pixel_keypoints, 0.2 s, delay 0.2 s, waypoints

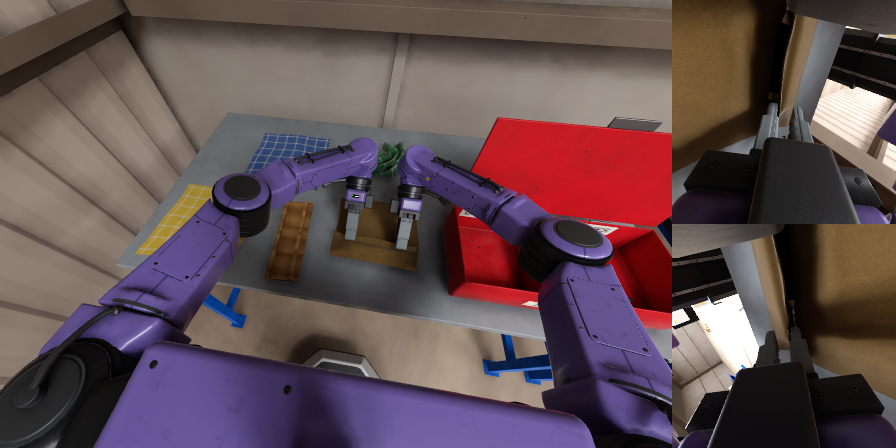R 174 51 643, -14 97 18, 13 -16 98, 18. L 40 28 658, -13 97 18, -13 16 -98, 18. Base. Head 9 56. Camera 601, 0 -56 -83

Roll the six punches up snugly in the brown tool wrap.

R573452498 L521441497514508498515504498 B500500499 E500499
